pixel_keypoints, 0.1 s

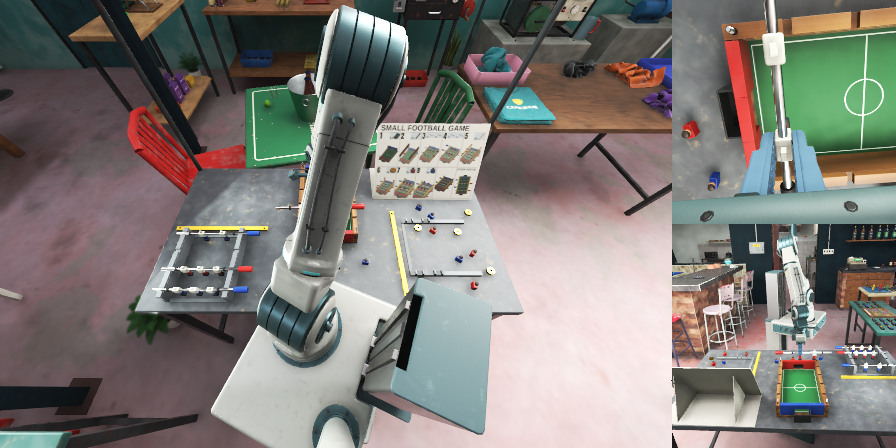R -38 -58 829, 0 56 83, -2 -83 56, 13. Base. Head -67 56. Camera 813, 0 -56 -83

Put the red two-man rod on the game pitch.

R499440534499480534498471526 B500500500 E500500
